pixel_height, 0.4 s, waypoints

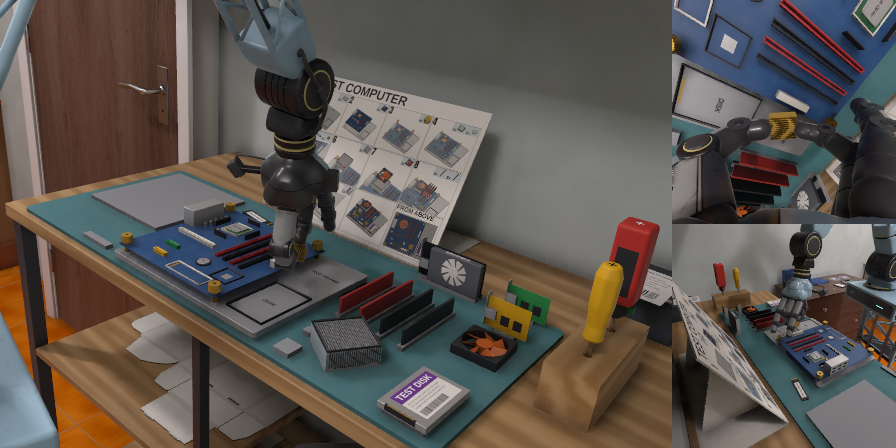R -30 445 931, 5 98 17, 23 -17 96, 28, tips 0 -28 158, 30 95 176, 0 23 159, -30 99 175. Base. Camera 514, 3 39 92, 100 -8 0

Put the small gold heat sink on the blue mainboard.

R248252074504542499485t500508497i500500500m500488495r500500500 B500500500
